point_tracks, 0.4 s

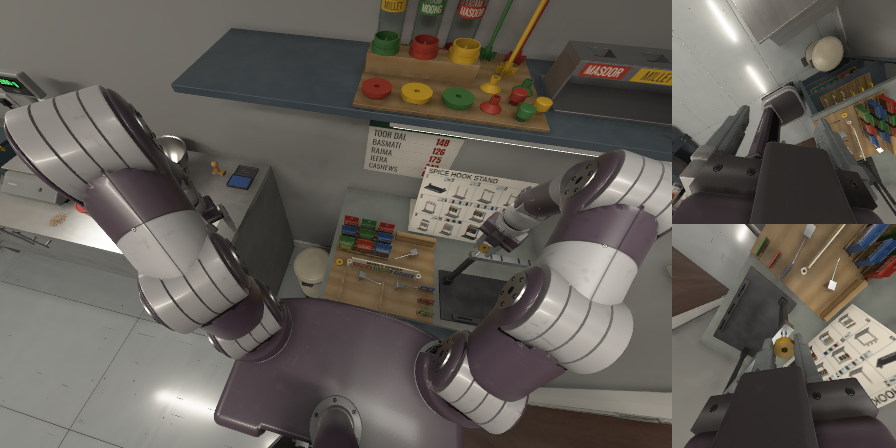R 443 71 736, 0 53 85, -62 -67 41, 28. L -336 31 676, -1 53 85, 81 -49 31, 94. Base. Camera 981, 0 -53 -85
0: (507.2, 226.1, 0.634)
1: (490.4, 252.7, 0.726)
2: (476.3, 241.1, 0.746)
10: (191.3, 209.2, 0.574)
11: (232.2, 224.1, 0.694)
12: (192.0, 245.2, 0.658)
base: (0.000, 0.000, 0.000)

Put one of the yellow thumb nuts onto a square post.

0: (504.9, 228.0, 0.643)
1: (484.5, 250.5, 0.741)
2: (478.8, 245.8, 0.750)
